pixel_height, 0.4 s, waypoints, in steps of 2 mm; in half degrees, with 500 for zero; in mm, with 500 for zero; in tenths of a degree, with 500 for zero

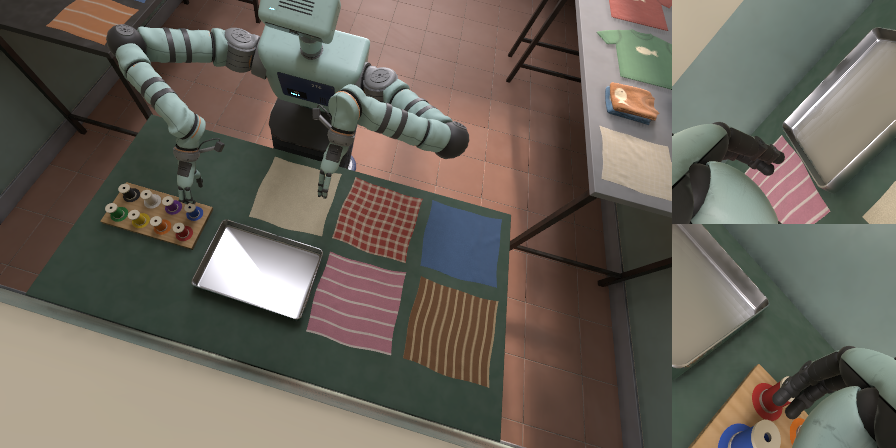R -347 858 483, 0 100 -1, -27 -1 -96, 44, tips 12 11 105, 18 68 106, 3 67 105. L 34 740 474, 0 100 0, 27 0 96, 81, tips 13 10 103, 18 -89 104, 3 -89 105. Base. Camera 1754, 7 91 42, 100 -8 0

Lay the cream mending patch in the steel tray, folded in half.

R194192447500500500499t500499500i500500500m500500500 L325178507500500500500 B489541499
